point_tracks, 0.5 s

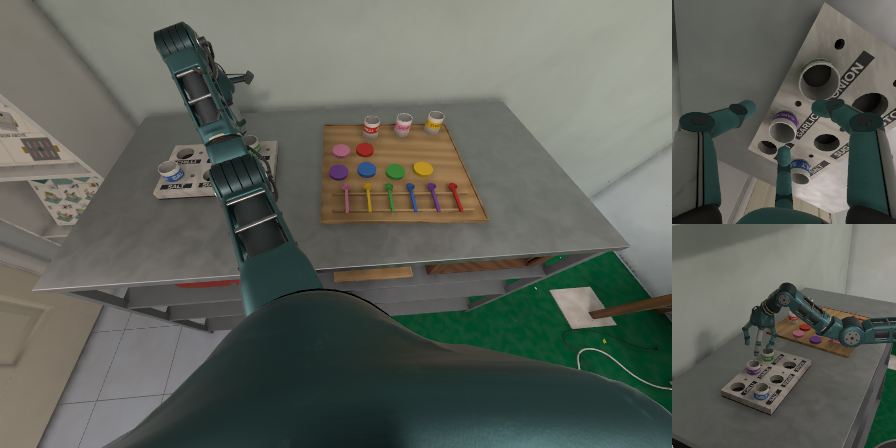R -315 -281 639, -16 42 89, 2 91 -42, 75, tips 0 -46 152, 39 23 153, -40 23 152. Base. Camera 496, 0 -54 -84
0: (210.6, 83.6, 0.532)
1: (227.7, 112.8, 0.659)
2: (221.6, 136.9, 0.619)
3: (0.000, -0.046, 0.152)
4: (0.039, 0.023, 0.153)
5: (-0.040, 0.023, 0.152)
base: (0.000, 0.000, 0.000)

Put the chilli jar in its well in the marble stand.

0: (259.5, 70.1, 0.543)
1: (278.2, 100.6, 0.672)
2: (266.9, 123.8, 0.636)
3: (0.000, -0.045, 0.152)
5: (-0.040, 0.023, 0.153)
